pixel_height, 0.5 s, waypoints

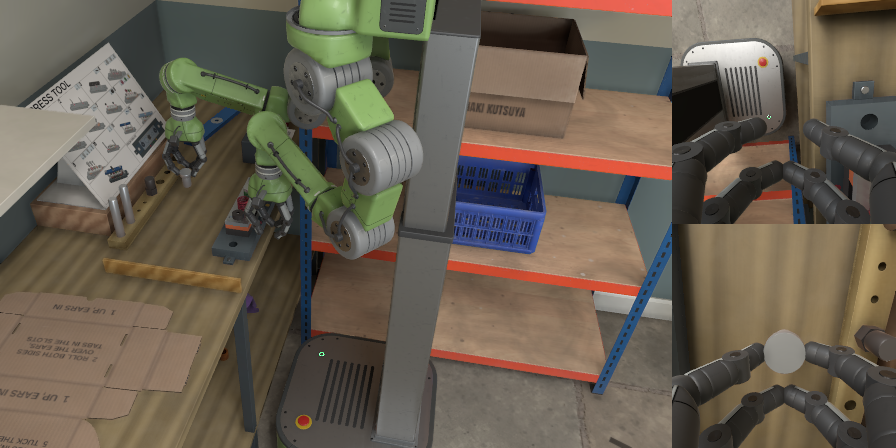R -361 871 1340, -5 100 -2, -100 -4 8, 25, tips 18 -20 146, 18 21 146, -18 5 146, -18 -6 146. L -123 876 1105, 0 100 0, -96 0 28, 26, tips 18 21 147, 18 -21 147, -18 -6 146, -18 5 146. Base. Camera 985, 2 62 79, 100 -3 0

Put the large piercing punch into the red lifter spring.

R200167137503425493485t500512496i500483494m500485492r500515492 L271226109500500500501t500500500i500500500m500511495r500489495
